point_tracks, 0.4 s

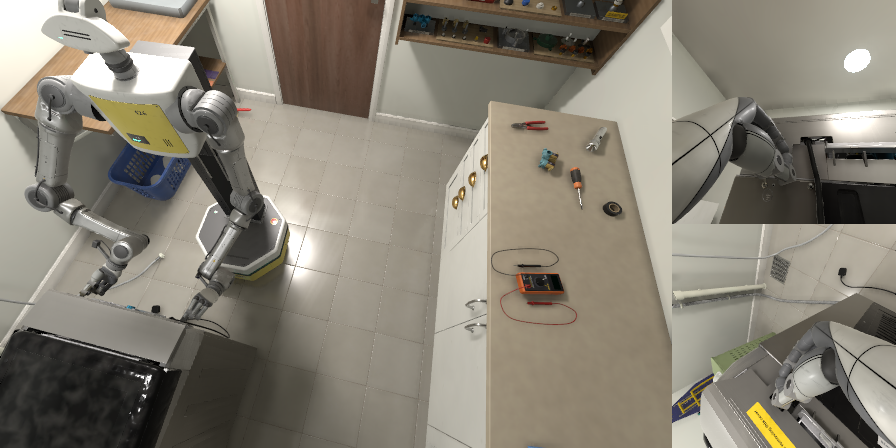R -912 259 1088, -50 74 -46, -41 27 87, 0, tips 18 42 123, 19 59 124, 7 47 80, -11 44 71. L -535 338 1054, -50 74 -45, -40 26 88, 0, tips 18 -42 123, 19 -58 125, 7 -47 80, -11 -43 71. Base. Camera 1090, 1 -44 -90
0: (110.0, 268.0, 1.144)
1: (81.1, 294.6, 1.080)
2: (82.9, 294.9, 1.097)
3: (0.018, 0.042, 0.123)
4: (0.019, 0.059, 0.124)
5: (0.007, 0.047, 0.080)
6: (-0.011, 0.044, 0.071)
10: (205.6, 291.1, 1.108)
11: (181.8, 319.9, 1.062)
12: (181.5, 320.0, 1.045)
13: (0.018, -0.042, 0.123)
14: (0.019, -0.058, 0.125)
15: (0.007, -0.047, 0.080)
16: (-0.011, -0.043, 0.071)
base: (0.000, 0.000, 0.000)

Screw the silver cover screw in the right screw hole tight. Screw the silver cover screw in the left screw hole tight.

0: (108.3, 267.6, 1.134)
1: (79.9, 294.7, 1.078)
2: (83.4, 295.5, 1.096)
3: (0.021, 0.063, 0.113)
4: (0.023, 0.040, 0.112)
5: (0.007, 0.047, 0.075)
6: (-0.011, 0.044, 0.066)
10: (204.5, 290.7, 1.098)
11: (182.3, 320.4, 1.062)
12: (180.5, 320.1, 1.044)
13: (0.020, -0.064, 0.112)
14: (0.023, -0.039, 0.111)
15: (0.007, -0.047, 0.075)
16: (-0.011, -0.043, 0.067)
